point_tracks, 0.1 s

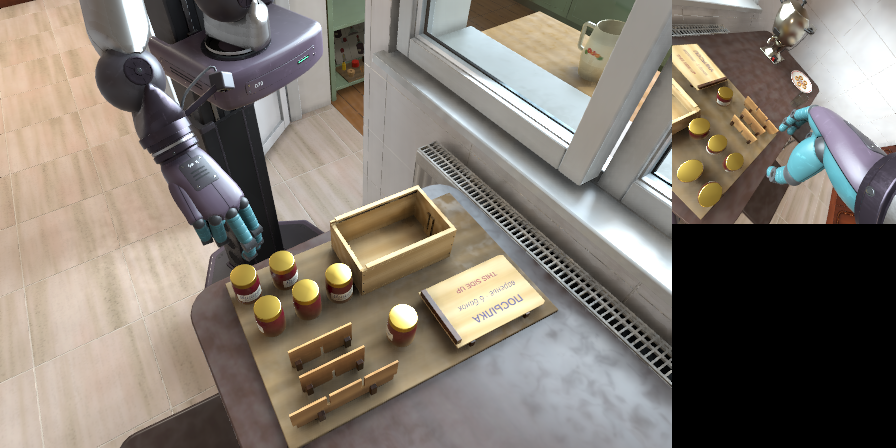R -146 13 644, 4 64 77, 69 53 -48, 62, tips 15 8 124, 24 83 126, 6 86 125, -10 40 66, -22 39 60. Base. Camera 817, -4 -65 -76
0: (212.9, 170.8, 0.552)
1: (217.4, 216.8, 0.663)
2: (250.8, 247.8, 0.624)
3: (0.015, 0.008, 0.124)
4: (0.024, 0.083, 0.126)
5: (0.006, 0.086, 0.125)
6: (-0.010, 0.040, 0.066)
7: (-0.022, 0.039, 0.060)
base: (0.000, 0.000, 0.000)

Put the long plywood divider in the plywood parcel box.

0: (245.0, 214.9, 0.569)
1: (248.9, 256.0, 0.676)
2: (272.4, 282.2, 0.644)
3: (0.015, 0.019, 0.124)
4: (0.024, 0.071, 0.125)
5: (0.006, 0.075, 0.125)
